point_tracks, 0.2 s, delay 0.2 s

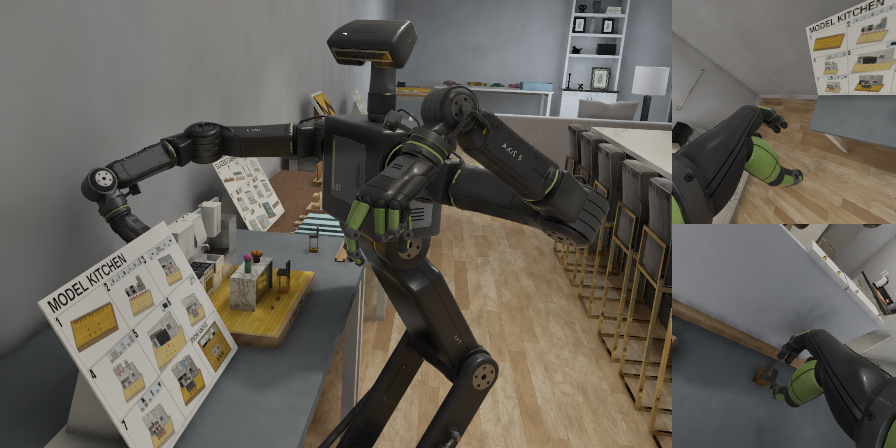R -433 110 1478, -4 96 26, 94 13 -31, 41, tips 15 19 124, 24 74 125, 6 75 125, -10 40 66, -22 39 60. L 63 36 931, -3 96 28, 81 -14 57, 71, tips 15 -3 125, 24 -90 125, 6 -90 126, -10 -40 66, -22 -39 60. Base. Camera 598, 4 -96 -28
0: (143.1, 220.5, 1.446)
1: (133.7, 269.2, 1.488)
2: (156.3, 273.3, 1.468)
3: (0.015, 0.019, 0.124)
4: (0.024, 0.074, 0.125)
5: (0.006, 0.075, 0.125)
6: (-0.010, 0.040, 0.066)
7: (-0.022, 0.039, 0.060)
10: (383.1, 166.1, 0.897)
11: (402.8, 243.2, 0.957)
12: (353.7, 253.8, 0.905)
13: (0.015, -0.003, 0.125)
14: (0.024, -0.090, 0.125)
15: (0.006, -0.090, 0.126)
16: (-0.010, -0.040, 0.066)
17: (-0.022, -0.039, 0.060)
base: (0.000, 0.000, 0.000)

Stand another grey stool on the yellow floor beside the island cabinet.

0: (145.3, 234.2, 1.452)
1: (138.9, 282.6, 1.492)
2: (155.9, 285.9, 1.478)
3: (0.015, 0.025, 0.124)
4: (0.024, 0.066, 0.125)
5: (0.006, 0.066, 0.125)
7: (-0.021, 0.039, 0.060)
10: (383.0, 166.1, 0.897)
11: (402.9, 243.2, 0.957)
12: (353.5, 253.8, 0.905)
13: (0.015, -0.004, 0.125)
15: (0.006, -0.091, 0.125)
16: (-0.010, -0.040, 0.065)
17: (-0.021, -0.039, 0.060)
